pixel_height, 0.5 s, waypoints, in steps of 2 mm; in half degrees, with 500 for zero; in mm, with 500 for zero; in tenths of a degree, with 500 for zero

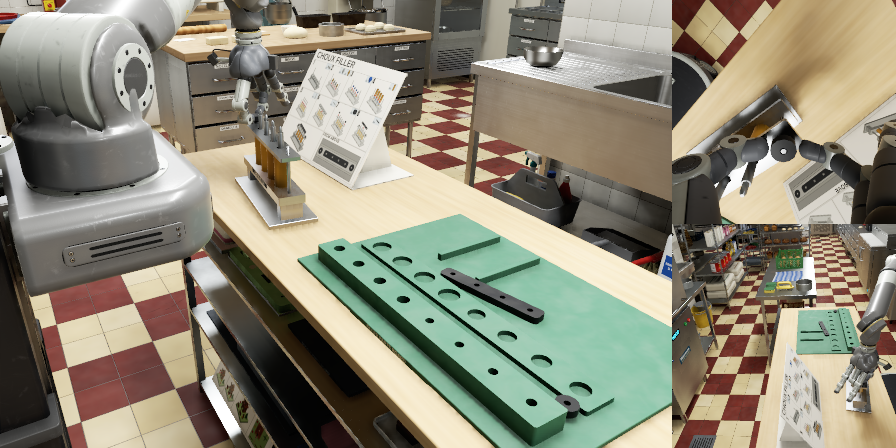R -194 373 1346, 1 100 3, 29 -3 96, 33, tips 0 -29 158, 30 120 161, 0 27 160, -30 124 158. Base. Camera 1375, 0 44 90, 100 0 0

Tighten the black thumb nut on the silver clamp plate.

R254118501499501500488t500505500i500504496m500494499r500501499 B500500500
